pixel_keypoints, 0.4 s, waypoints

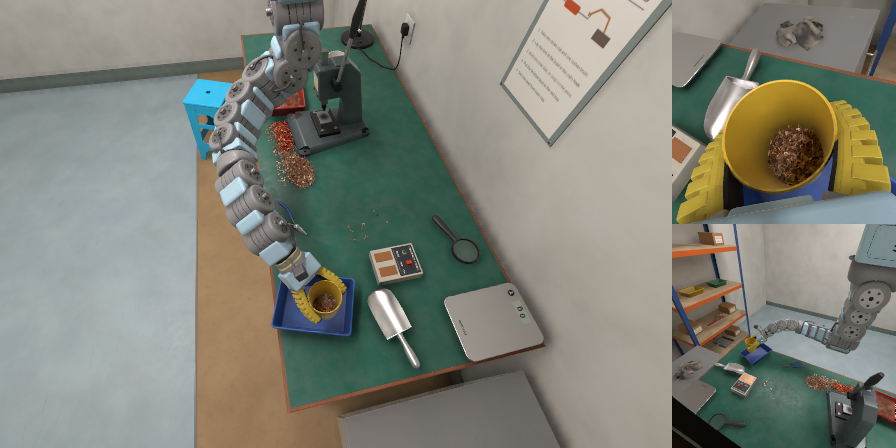R -15 191 729, 61 76 23, -64 64 -42, 70. Base. Camera 844, 3 -52 -85

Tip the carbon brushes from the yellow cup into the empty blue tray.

R463559506507594504484633509 B500500500
